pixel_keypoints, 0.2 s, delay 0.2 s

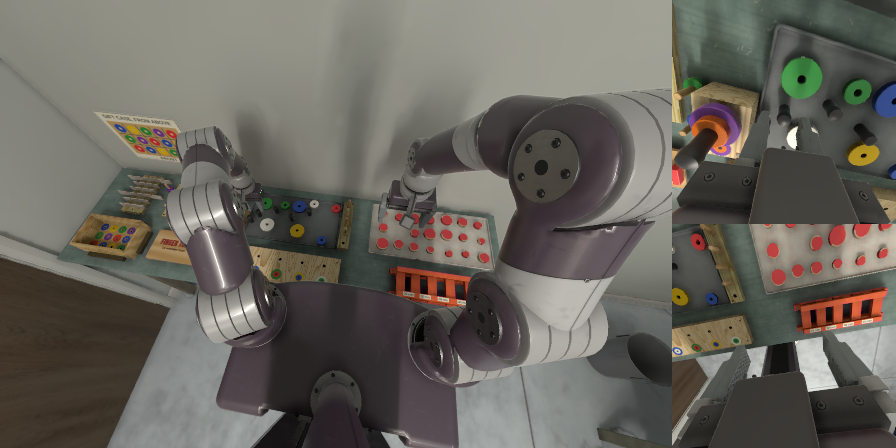R 168 -14 638, 0 48 88, 99 14 -8, 94. L -309 -67 957, 0 48 88, 100 6 -4, 36. Base. Camera 874, 0 -48 -88

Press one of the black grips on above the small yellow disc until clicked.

R577449501 L412450518428477516414476516 B500500500
